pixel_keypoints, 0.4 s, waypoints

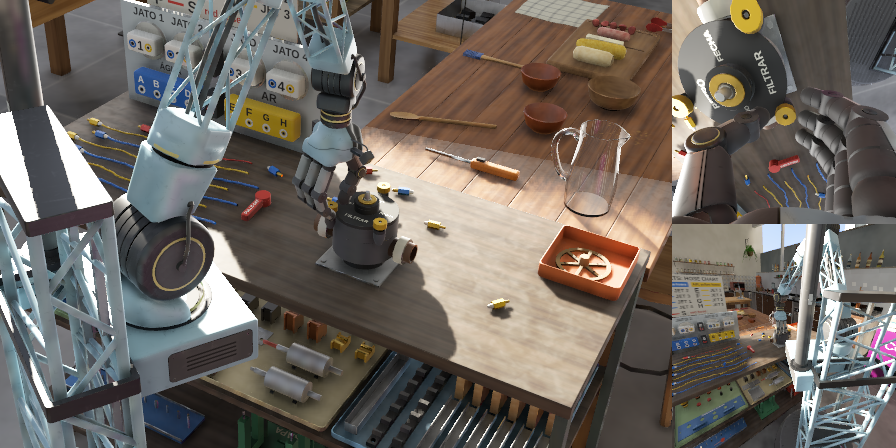R -8 -50 1926, -4 83 55, -78 32 -54, 35, tips 0 -30 176, 30 28 178, 0 28 178, -30 28 178. Base. Camera 2010, 4 -83 -56

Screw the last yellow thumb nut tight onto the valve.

R498386500501461497490467504t500516496i500490498m500490498r500491498 B500500500
